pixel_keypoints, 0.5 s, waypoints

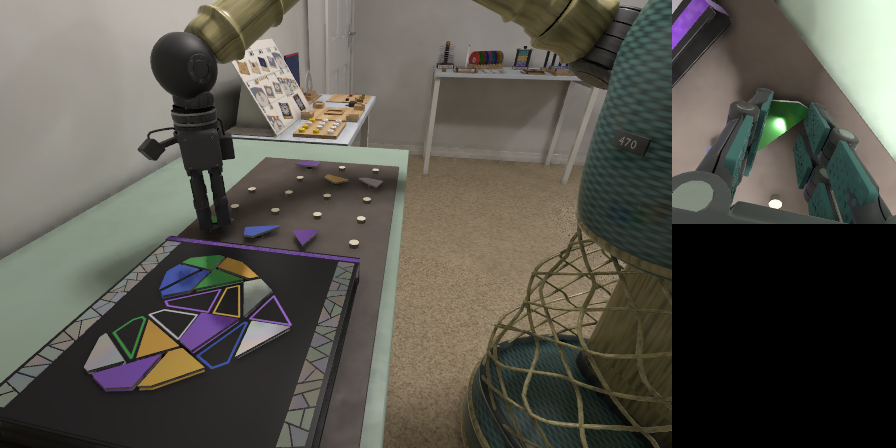R -213 -22 617, 0 87 50, -35 -47 81, 32. Camera 1110, 0 -87 -50

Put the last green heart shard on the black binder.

R361356480375470485373454479
